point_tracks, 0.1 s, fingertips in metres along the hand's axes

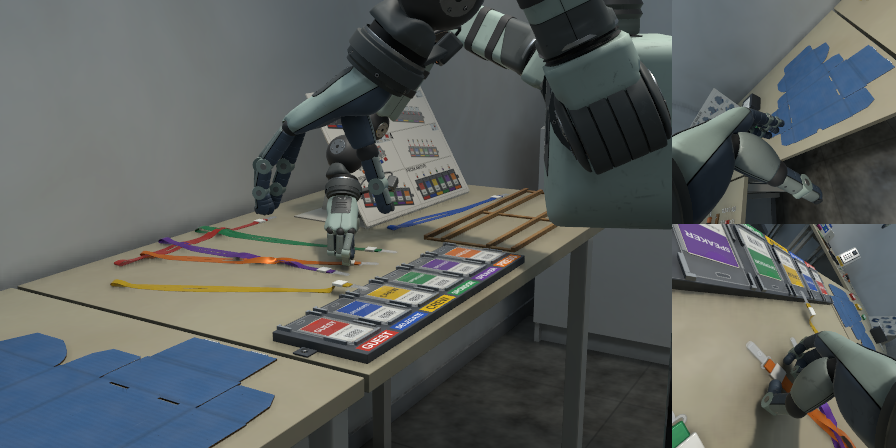R 22 69 1491, 3 97 25, -14 25 -96, 15, tips 14 20 90, 14 59 91, 5 36 62, -8 34 56. L -8 -20 732, 2 97 24, 98 3 -20, 81, tips 13 10 103, 18 -89 104, 3 -90 105, -11 -90 102. Base. Camera 427, -2 -97 -24
0: (345.6, 195.4, 1.462)
1: (348.9, 260.0, 1.508)
2: (346.3, 265.9, 1.475)
3 thumb: (0.014, 0.020, 0.090)
4 index: (0.014, 0.059, 0.091)
5 middle: (0.005, 0.036, 0.062)
6 ring: (-0.008, 0.034, 0.056)
10: (322.4, 56.6, 0.703)
11: (384.4, 201.0, 0.722)
12: (269.1, 198.5, 0.742)
13 thumb: (0.013, 0.010, 0.103)
14 index: (0.018, -0.089, 0.104)
15 middle: (0.003, -0.090, 0.105)
16 ring: (-0.011, -0.090, 0.102)
base: (0.000, 0.000, 0.000)

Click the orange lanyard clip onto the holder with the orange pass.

0: (345.9, 196.7, 1.463)
1: (349.1, 261.2, 1.509)
2: (346.6, 267.2, 1.476)
3 thumb: (0.014, 0.020, 0.091)
10: (322.6, 56.4, 0.703)
11: (384.8, 200.9, 0.722)
12: (269.4, 198.4, 0.742)
